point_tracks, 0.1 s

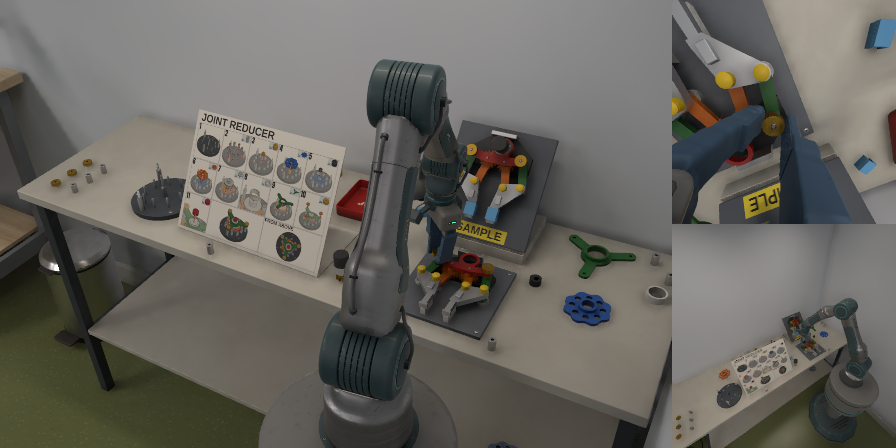R 224 55 1608, 2 76 65, -33 -61 72, 25. Base. Camera 1911, -5 -81 -59
0: (438.9, 206.2, 1.529)
1: (439.3, 254.1, 1.592)
2: (430.5, 241.2, 1.624)
base: (0.000, 0.000, 0.000)

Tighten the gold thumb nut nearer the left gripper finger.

0: (438.9, 206.5, 1.529)
1: (437.2, 250.4, 1.601)
2: (437.8, 244.3, 1.616)
